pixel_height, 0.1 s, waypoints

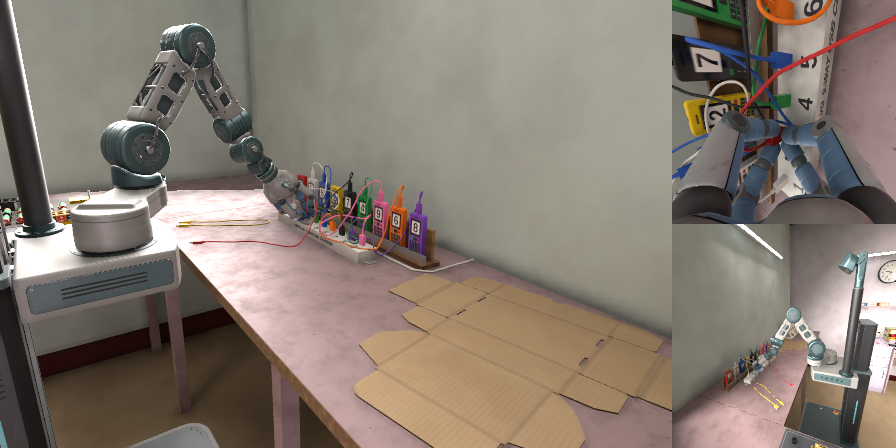R -94 362 1284, 56 75 35, -82 49 29, 9, tips 0 -20 155, 9 0 152, 0 8 152, -19 0 156. Base. Camera 416, 0 30 95, 100 -1 0

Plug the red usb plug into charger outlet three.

R303213048498499502491t500530480i466500469m500466469r544500463 B500500499
